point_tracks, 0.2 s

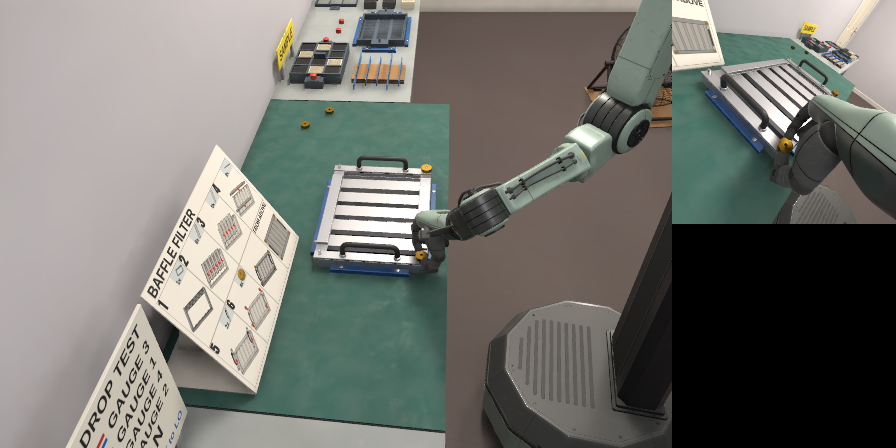R 187 77 1294, -13 77 63, -22 -64 74, 12, tips 23 35 128, 23 78 131, 8 54 75, -14 51 67. Base. Camera 976, -6 -74 -67
0: (434.4, 215.9, 1.219)
1: (423.7, 263.9, 1.282)
2: (418.8, 253.7, 1.306)
3: (0.023, 0.035, 0.128)
4: (0.023, 0.078, 0.131)
5: (0.008, 0.054, 0.075)
6: (-0.014, 0.051, 0.067)
base: (0.000, 0.000, 0.000)

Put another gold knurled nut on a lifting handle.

0: (432.5, 214.0, 1.212)
1: (425.8, 262.9, 1.275)
2: (419.0, 252.5, 1.300)
3: (0.023, 0.032, 0.129)
4: (0.023, 0.079, 0.130)
5: (0.008, 0.053, 0.076)
6: (-0.013, 0.050, 0.068)
